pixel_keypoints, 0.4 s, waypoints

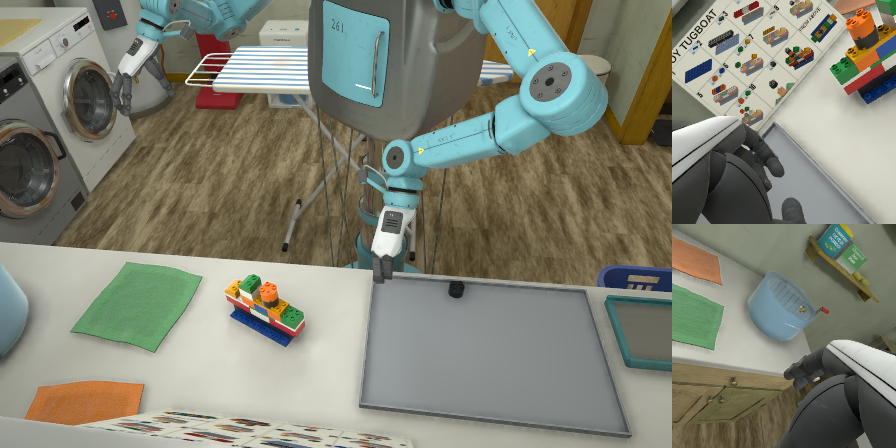R -434 -285 1090, 5 73 68, -73 49 -48, 96, tips 15 -12 123, 21 106 124, 4 106 125. L 96 93 919, 6 74 67, 29 -65 70, 15, tips 17 -26 106, 18 -68 107, 6 -43 74. Base. Camera 794, -5 -73 -68

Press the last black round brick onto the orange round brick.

R295240500335302500290329500 L630514539622566539624589534t500500500i500500500m500500500 B500500500
